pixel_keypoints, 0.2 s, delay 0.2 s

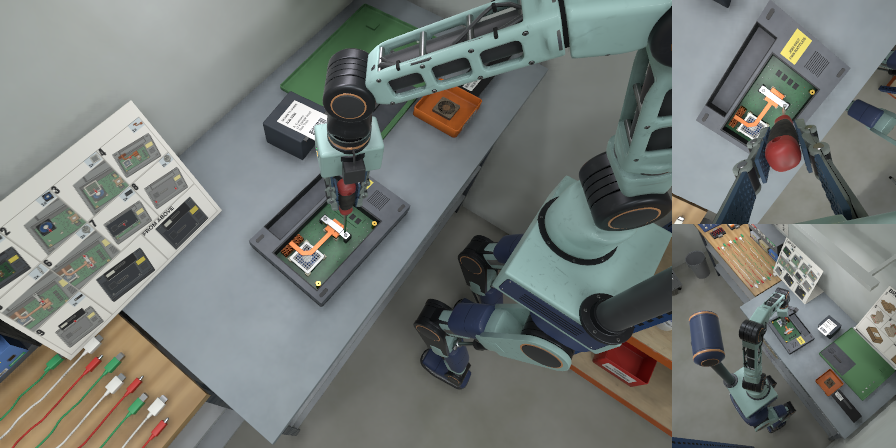R 19 -48 795, 0 44 90, 98 -17 8, 31. Base. Camera 884, 0 -45 -89

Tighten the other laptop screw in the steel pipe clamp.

R506392498503457496508444500 B500500500
